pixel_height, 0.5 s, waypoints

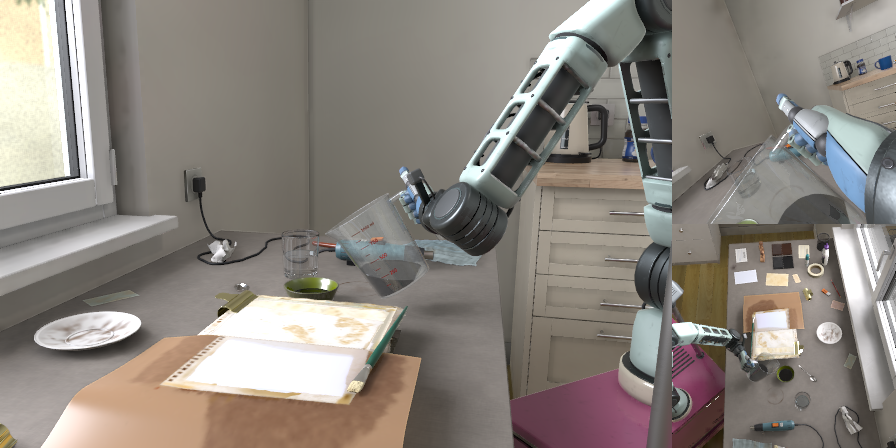R 93 166 961, -74 33 59, 50 -32 80, 0, tips 55 80 67, 19 38 51, 4 40 50, -11 38 48, -25 40 52. Camera 348, 0 20 98, 100 0 0

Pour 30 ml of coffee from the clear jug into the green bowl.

R384208178497500491500t499501500i501501497m500501497r500501497l500500498
